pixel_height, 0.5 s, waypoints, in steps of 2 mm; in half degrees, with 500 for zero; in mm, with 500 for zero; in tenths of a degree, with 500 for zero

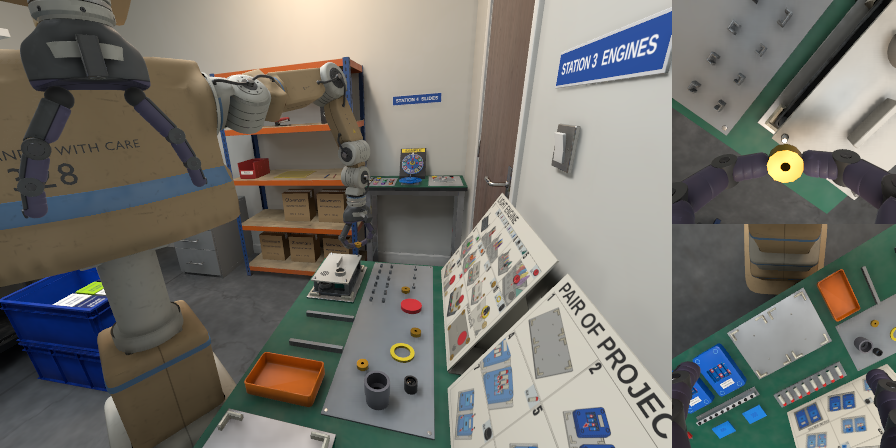R -227 59 319, 0 100 0, 75 0 66, 126, tips 0 -74 146, 0 74 147. L 45 419 914, -1 100 0, -90 0 -43, 19, tips 0 19 129, 0 -17 130. Base. Camera 1287, -2 34 94, 100 7 0

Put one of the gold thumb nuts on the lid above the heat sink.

R126186614500500500500 L357248430500497500485t500495498i500509496 B500500500
